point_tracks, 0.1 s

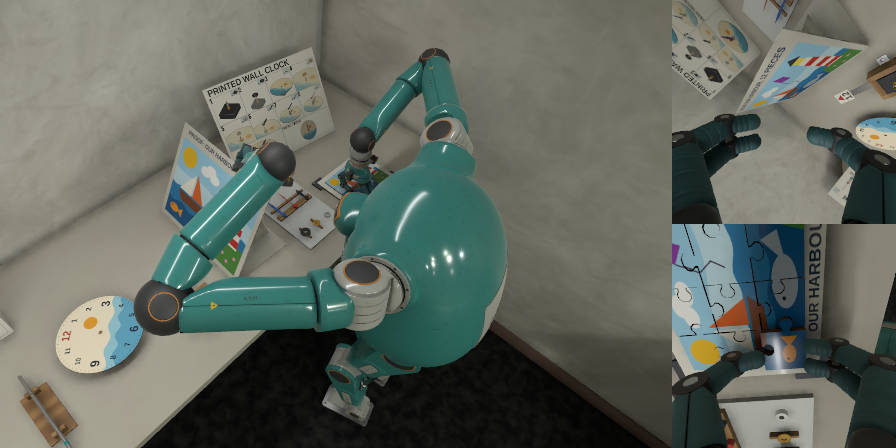R 59 -94 1405, -7 61 79, 73 57 -38, 37, tips 0 -27 130, 12 27 131, -12 27 131. L -220 -98 969, -48 5 87, -20 96 -17, 45, tips 0 31 130, 12 -31 131, -12 -31 131. Base. Camera 1077, 7 -60 -80
0: (357.2, 168.0, 1.310)
1: (346.6, 189.4, 1.416)
2: (359.8, 199.0, 1.394)
3: (0.000, -0.027, 0.130)
4: (0.012, 0.027, 0.131)
5: (-0.012, 0.027, 0.131)
10: (254.0, 171.3, 0.864)
11: (233.4, 193.3, 0.963)
12: (240.5, 165.9, 0.974)
13: (0.000, 0.031, 0.130)
14: (0.012, -0.031, 0.131)
15: (-0.012, -0.031, 0.131)
base: (0.000, 0.000, 0.000)

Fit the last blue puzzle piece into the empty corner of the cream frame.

0: (357.2, 168.5, 1.312)
1: (348.3, 191.1, 1.415)
2: (358.1, 198.2, 1.399)
3: (0.000, -0.022, 0.128)
4: (0.012, 0.023, 0.129)
5: (-0.012, 0.023, 0.129)
10: (254.1, 171.3, 0.864)
11: (233.5, 193.4, 0.963)
12: (240.6, 165.9, 0.974)
13: (0.000, 0.032, 0.130)
